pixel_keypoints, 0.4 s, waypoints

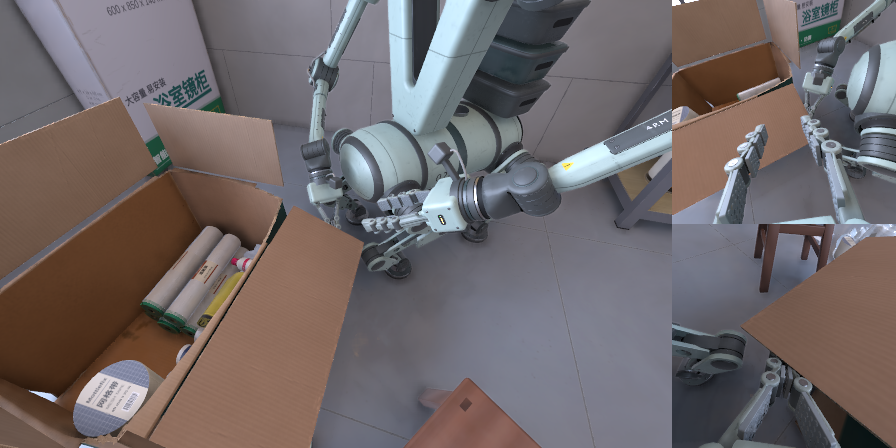R 1 45 797, 22 97 5, -95 23 -19, 0. L 83 -19 557, -68 10 73, 53 -62 58, 52. Camera 848, -2 -70 -72

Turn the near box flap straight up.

R498428428515496419507500418 L603470500
